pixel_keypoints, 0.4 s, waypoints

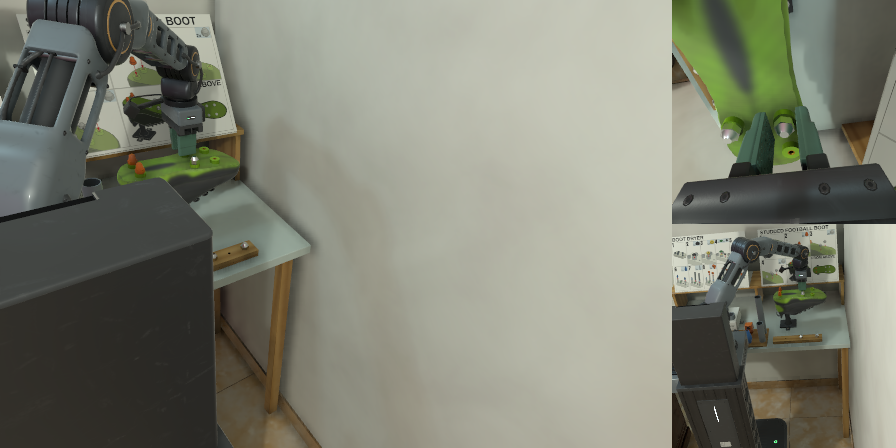R -345 -176 1009, -13 81 57, -63 -51 58, 25. Base. Camera 689, 14 -81 -57

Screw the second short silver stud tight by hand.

R344306500351387504345379496 B500500500
